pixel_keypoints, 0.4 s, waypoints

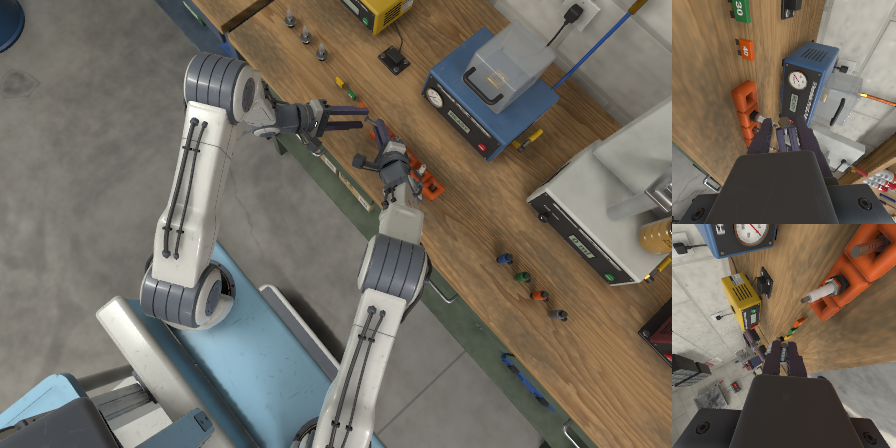R 105 -239 1060, -14 -73 67, -35 67 65, 8. L 60 -260 1061, 89 -12 44, 29 -61 -74, 31. Camera 1983, 1 -22 -98

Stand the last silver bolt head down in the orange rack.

R548399505547348506546358503 L459322484509319488498332494
